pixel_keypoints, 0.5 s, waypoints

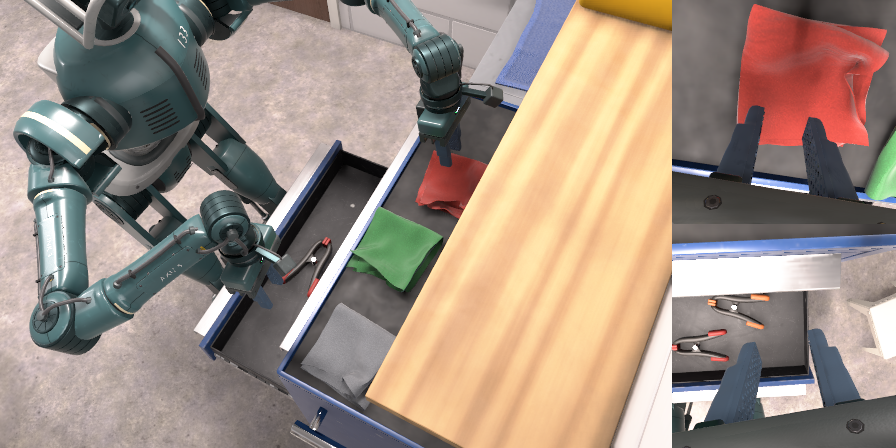R -111 113 1096, 24 59 77, -34 79 -51, 37. L 206 -129 1161, 24 61 76, -48 75 -45, 31. Base. Camera 1417, -12 -50 -86

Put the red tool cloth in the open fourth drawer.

R456533463481575466463615468 L616307506616400503628369506 B500500500
